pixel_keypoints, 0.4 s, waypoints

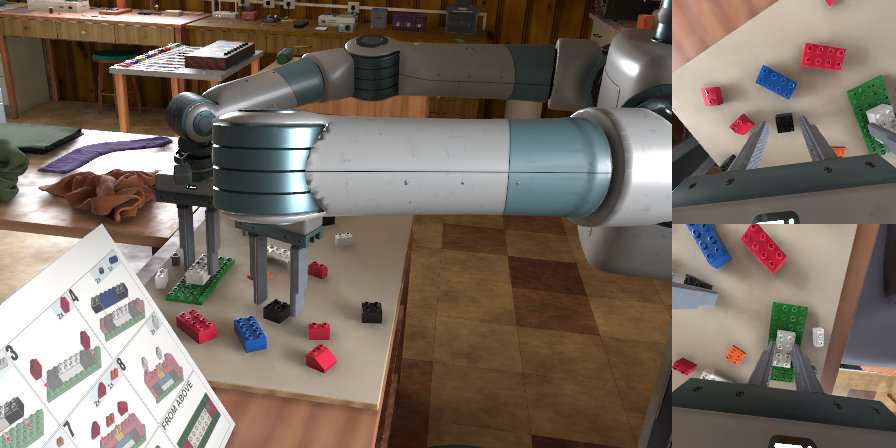R -232 70 1148, -4 91 40, -98 -11 17, 30. L -90 121 1049, -3 91 40, -86 -23 45, 58. Base. Camera 580, 3 -91 -41

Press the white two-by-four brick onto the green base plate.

R363488511372584513361581508 L441518503 B500500500
